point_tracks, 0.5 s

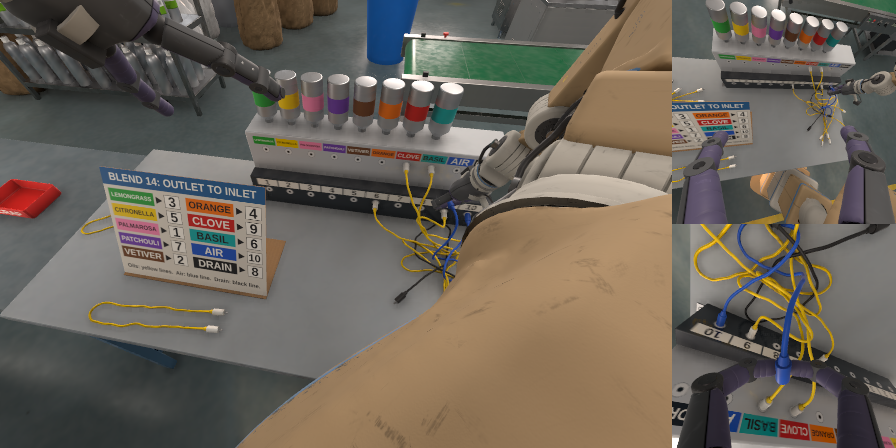R 277 -46 689, -11 29 95, -96 21 -18, 8, tips 0 -14 128, 0 11 129. L -134 -135 296, 33 12 94, 94 3 -33, 126, tips 0 75 146, 0 -74 147. Base. Head -45 52. Camera 706, 0 -61 -79
0: (473.7, 184.5, 0.575)
1: (450.5, 203.6, 0.691)
2: (440.4, 205.9, 0.686)
3: (0.000, -0.014, 0.128)
4: (0.000, 0.011, 0.129)
10: (75.5, -0.9, 0.184)
11: (269.1, 88.3, 0.272)
12: (161.0, 105.5, 0.321)
13: (0.000, 0.075, 0.146)
14: (0.000, -0.074, 0.147)
base: (0.000, 0.000, 0.000)
head: (-0.785, 0.909)

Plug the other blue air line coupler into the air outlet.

0: (473.5, 160.6, 0.644)
1: (459.0, 182.1, 0.759)
2: (451.5, 181.2, 0.761)
3: (0.000, 0.003, 0.118)
4: (0.000, -0.015, 0.109)
10: (75.0, -0.7, 0.184)
11: (268.8, 88.3, 0.272)
12: (160.7, 105.5, 0.321)
